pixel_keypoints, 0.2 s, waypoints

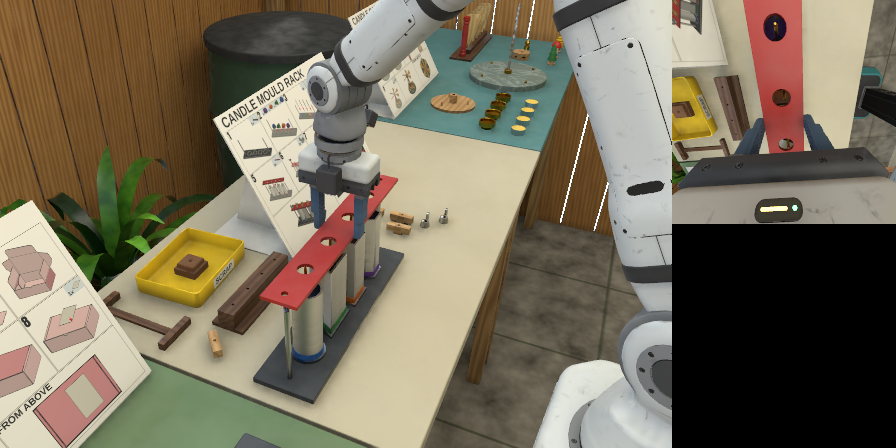R 5 1 920, 0 84 55, 91 23 -35, 56. Base. Camera 686, 1 -84 -55

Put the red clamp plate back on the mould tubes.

R502395500483493498521507502 B500500500
